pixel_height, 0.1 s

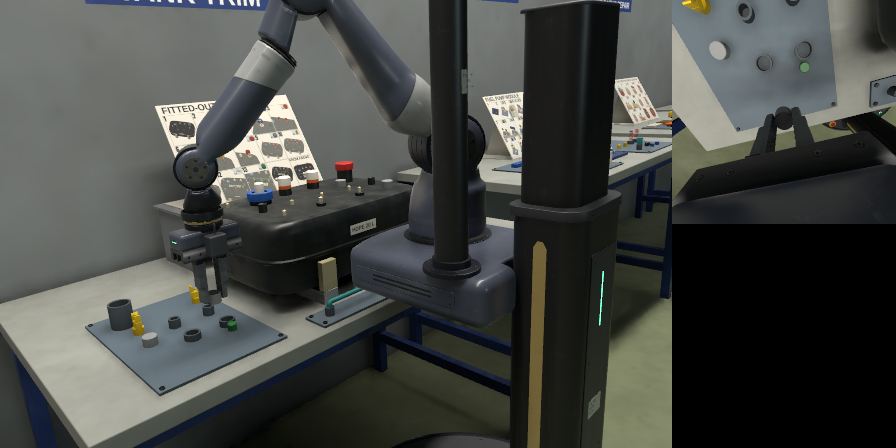R -240 341 853, 0 100 0, 74 1 67, 24. Base. Camera 447, -2 26 96, 100 7 0

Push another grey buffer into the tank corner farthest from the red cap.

R217261155500500499476 B500500500
